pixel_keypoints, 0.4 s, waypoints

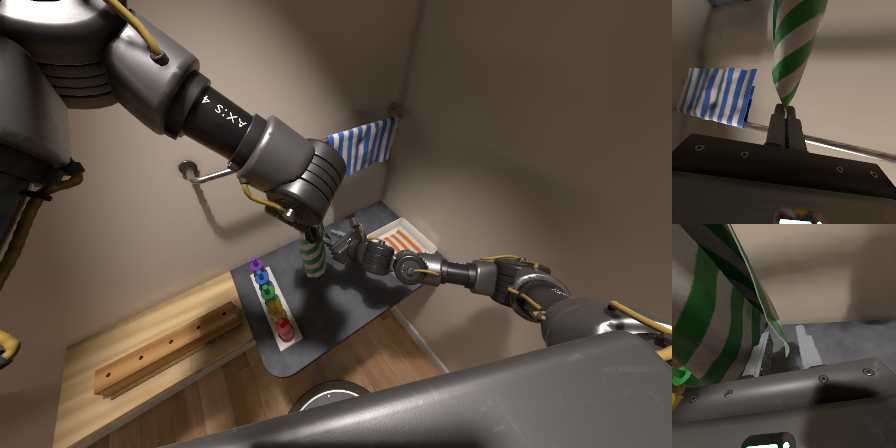R -23 42 738, -64 -23 74, 72 -53 46, 33. L -81 -88 549, -9 -27 96, -99 8 -7, 2. Base. Head -11 49. Camera 772, 0 -66 -75

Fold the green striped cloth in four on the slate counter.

R517534500489520510494515490 L463456500464446500470445499 B500500500
